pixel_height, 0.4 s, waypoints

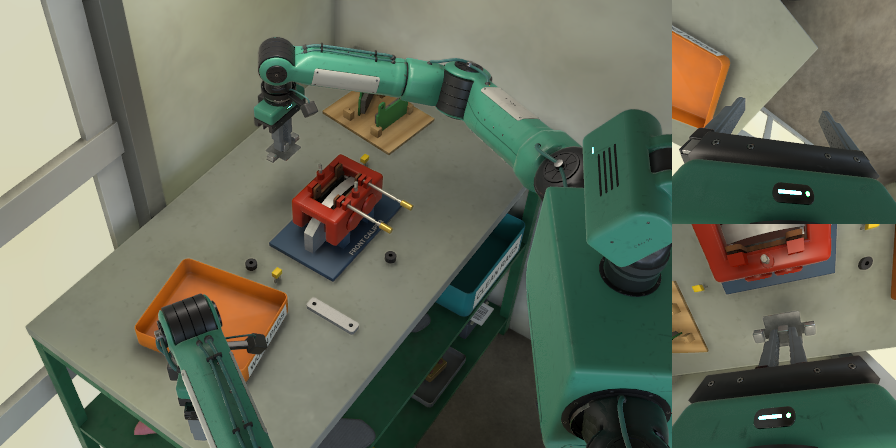R -112 1234 1338, 1 100 0, -58 0 -81, 14. L -207 1213 709, 0 100 0, -6 0 -100, 110. Base. Camera 1415, 0 74 67, 100 0 0

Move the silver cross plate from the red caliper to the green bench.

R266164085501500500486 L205399202500500500500 B500500500
